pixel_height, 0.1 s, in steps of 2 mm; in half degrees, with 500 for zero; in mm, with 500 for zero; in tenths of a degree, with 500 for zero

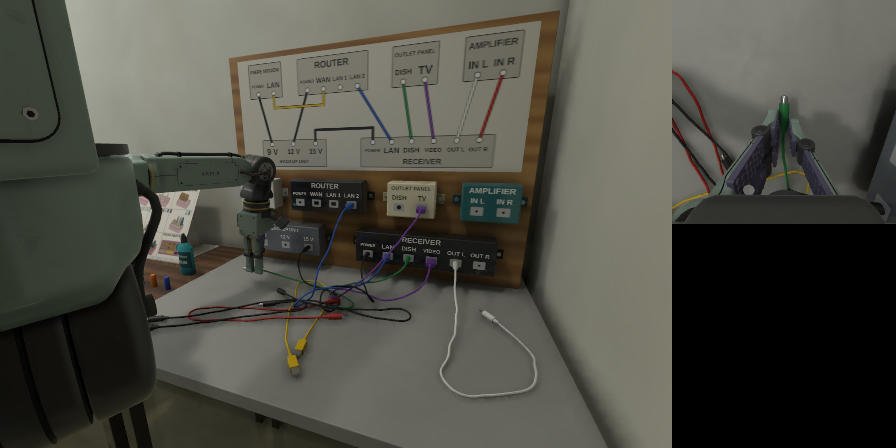R -211 296 734, -9 100 3, 29 0 96, 11. Base. Camera 1130, 0 25 97, 100 2 0

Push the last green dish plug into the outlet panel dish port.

R257251439500522500494 B500500500
